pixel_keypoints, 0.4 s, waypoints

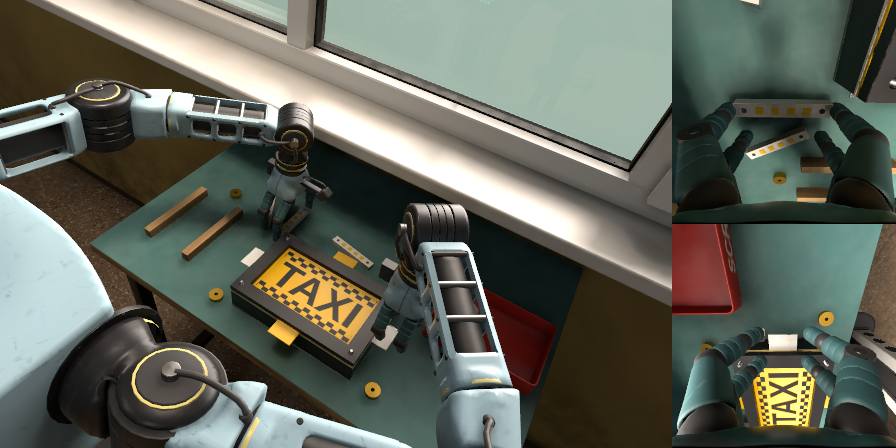R 100 161 742, -10 69 71, -54 57 -62, 40, tips 19 -28 131, 19 28 131, -19 28 131, -19 -28 131. L -103 -18 975, -15 66 73, -54 57 -62, 95, tips 19 54 131, 19 -57 132, -19 -45 133, -19 45 133. Base. Camera 731, 10 -69 -72

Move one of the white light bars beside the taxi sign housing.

R579581500572629502552672498i500501500m500500500r500500499 L454432512434515516462475506t500492501i500514502m500502500r500498500 B500500500
